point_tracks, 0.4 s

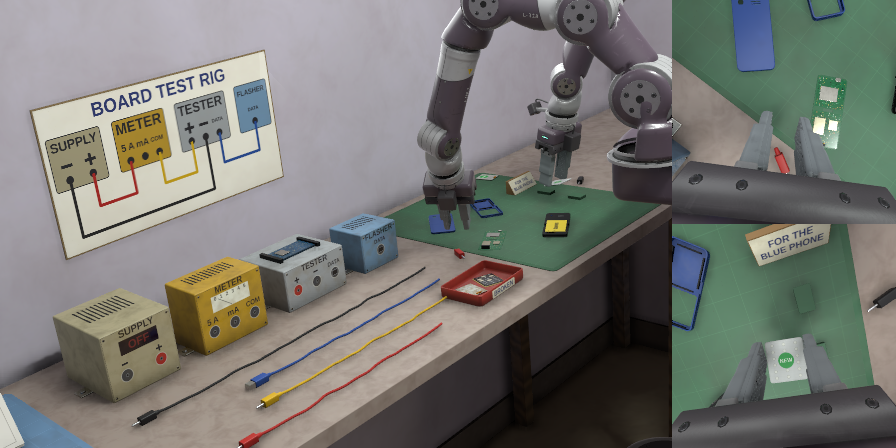R 483 -105 1997, 0 87 48, 78 -30 55, 42. L 244 -6 1815, 24 67 70, 95 0 -32, 28. Base. Camera 686, -12 -93 -33
0: (559.2, 125.4, 1.939)
1: (543.4, 179.4, 1.980)
2: (561.5, 171.7, 2.014)
10: (446.9, 177.7, 1.731)
11: (467.8, 219.7, 1.808)
12: (444.3, 219.9, 1.823)
base: (0.000, 0.000, 0.000)

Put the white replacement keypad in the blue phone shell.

0: (526.6, 134.8, 1.917)
1: (508.1, 184.4, 1.980)
2: (530.9, 177.9, 2.000)
10: (446.7, 177.8, 1.731)
11: (467.7, 219.8, 1.808)
12: (444.2, 219.9, 1.823)
